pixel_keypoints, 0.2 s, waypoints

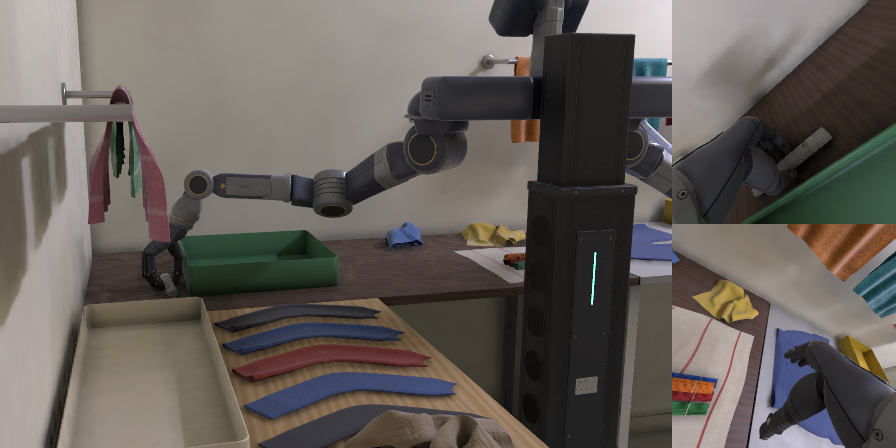R 667 -72 1933, 0 98 19, 7 -19 98, 96, tips 15 -12 123, 21 106 124, 4 106 125, -13 107 122, -28 104 102. L -386 130 1704, 15 97 21, 96 -19 19, 19, tips 15 -28 125, 21 -62 125, 4 -61 126, -13 -58 122, -28 -58 110. Base. Camera 468, 0 -98 -19

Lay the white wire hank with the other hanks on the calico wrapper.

R758388500 L321506499336580499326583500t501478493i500512496m500506498r501503499l500499500 B500500500
